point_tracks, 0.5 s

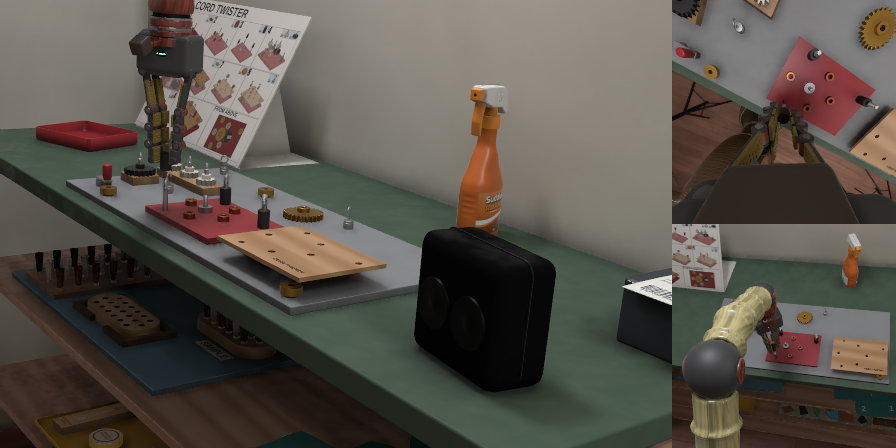R -262 -114 1554, -8 96 25, 93 16 -33, 16. Base. Camera 435, 7 -96 -26
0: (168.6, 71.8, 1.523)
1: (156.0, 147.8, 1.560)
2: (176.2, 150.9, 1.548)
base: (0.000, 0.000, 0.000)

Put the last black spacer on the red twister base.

0: (169.2, 76.6, 1.525)
1: (158.8, 152.7, 1.560)
2: (174.5, 155.1, 1.551)
